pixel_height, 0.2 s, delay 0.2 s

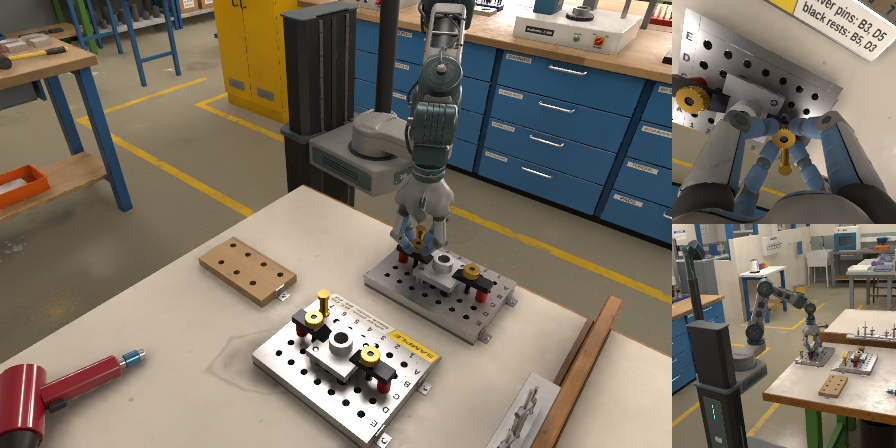R 170 611 757, 0 100 0, -50 0 86, 25, tips 0 -22 156, 22 0 157, 0 22 156, -22 0 156. Base. Camera 703, 0 60 80, 100 0 0

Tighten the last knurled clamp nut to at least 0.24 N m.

R418241093500524500485t500515492i473500484m500475486r525500486 B500500500
